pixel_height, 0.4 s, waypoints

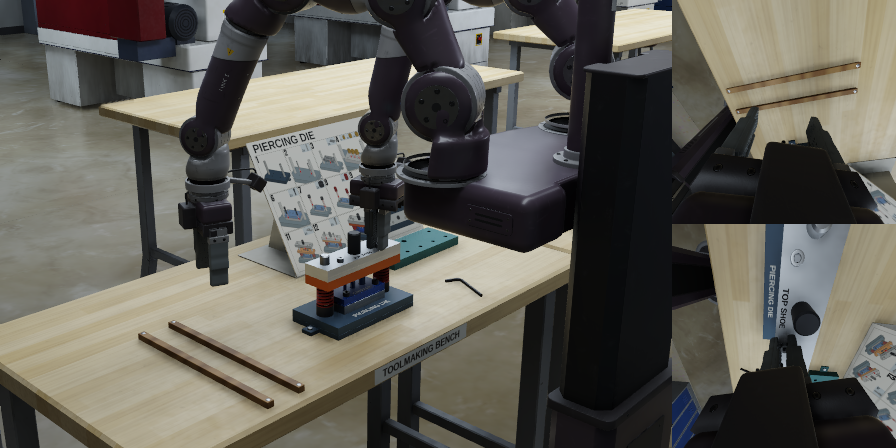R 76 598 1611, 1 100 0, -89 0 46, 12. L -202 552 1362, -1 100 1, -41 -1 91, 70. Base. Camera 736, 0 33 94, 100 0 0

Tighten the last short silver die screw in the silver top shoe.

R376241138500509500488 L211268184 B500500500
